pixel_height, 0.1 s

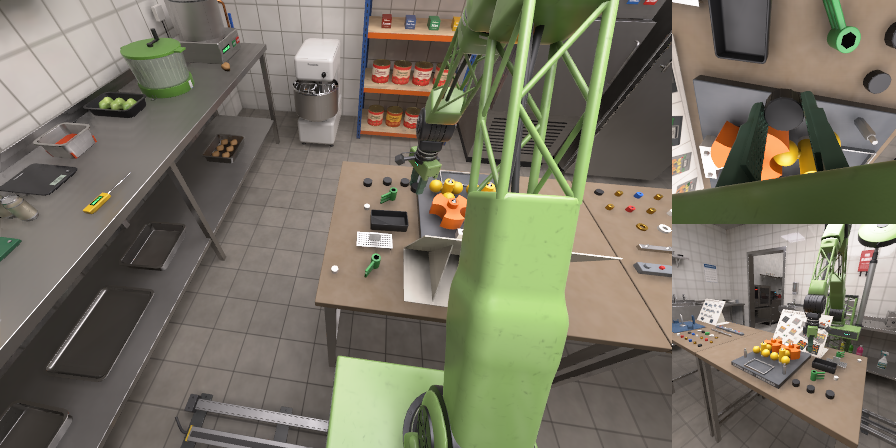R 275 652 704, 0 100 0, -30 0 95, 35. Base. Camera 772, 0 77 64, 100 0 0

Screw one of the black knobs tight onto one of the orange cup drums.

R431190131500470499465 B500500500
